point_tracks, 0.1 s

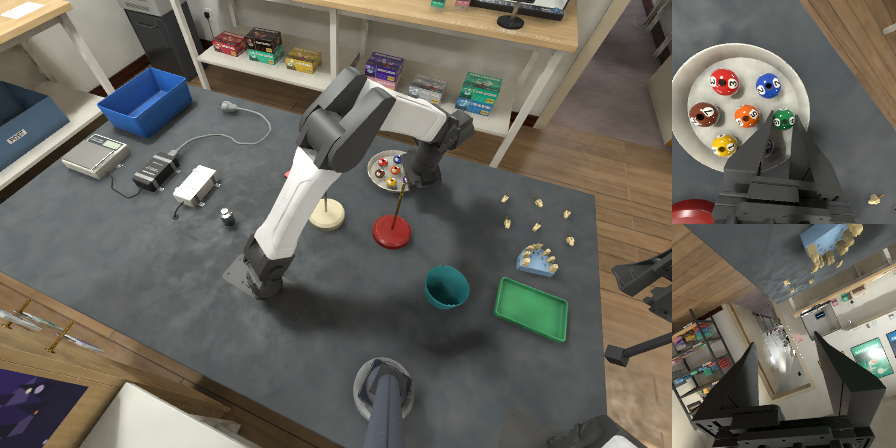R 523 101 546, 28 -45 85, -87 -49 2, 75. L 202 -155 848, 3 28 96, 98 -18 2, 27. Camera 634, 0 -56 -83
0: (682.0, 333.0, 0.444)
1: (661.0, 294.8, 0.545)
2: (612.0, 267.7, 0.547)
10: (420.0, 142.2, 0.733)
11: (418.3, 163.9, 0.849)
12: (401.4, 167.0, 0.848)

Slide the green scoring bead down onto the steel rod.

0: (681.9, 333.0, 0.444)
1: (661.0, 294.8, 0.545)
2: (612.0, 267.8, 0.547)
10: (420.3, 141.4, 0.731)
11: (418.1, 163.3, 0.847)
12: (402.1, 166.3, 0.846)
